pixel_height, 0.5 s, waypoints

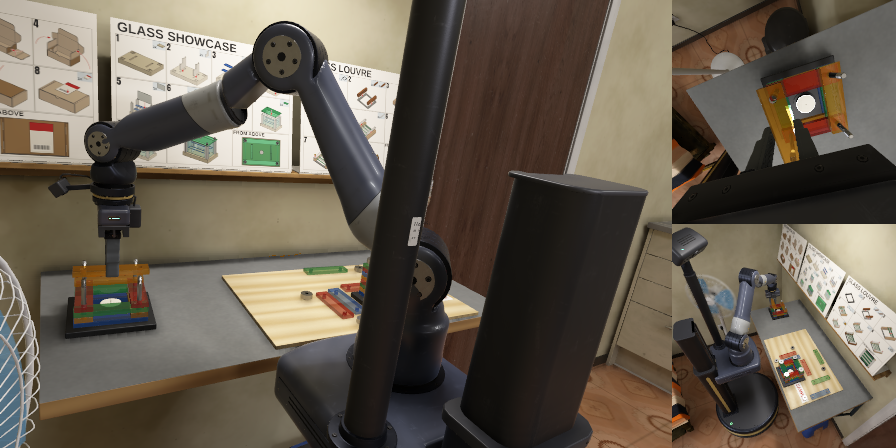R -363 339 776, -1 100 0, -46 0 89, 29. Base. Camera 463, 3 26 97, 99 -14 0

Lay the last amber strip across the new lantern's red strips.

R111268118500500500490 B500500500
